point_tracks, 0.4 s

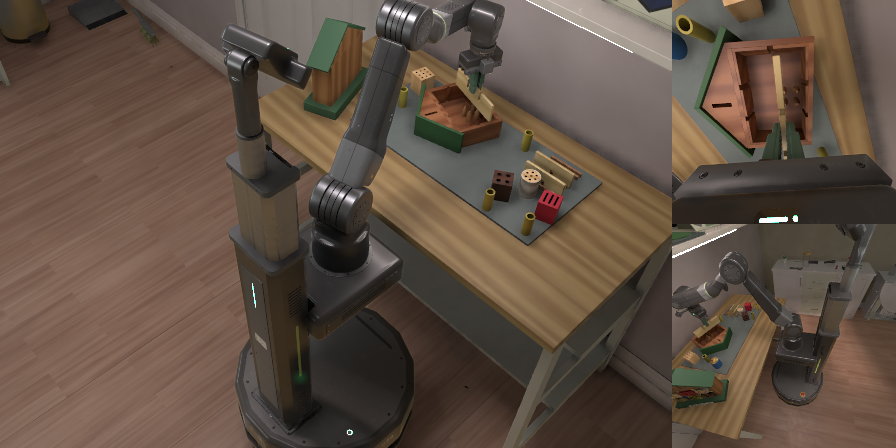R 391 -382 1987, 1 66 75, 92 -29 25, 7. Base. Camera 1387, 0 -66 -75
0: (480.6, 50.5, 1.897)
1: (470.2, 87.9, 1.984)
2: (478.5, 85.6, 1.990)
base: (0.000, 0.000, 0.000)

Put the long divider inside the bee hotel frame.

0: (470.6, 52.5, 1.922)
1: (461.4, 88.9, 2.009)
2: (467.7, 87.3, 2.014)
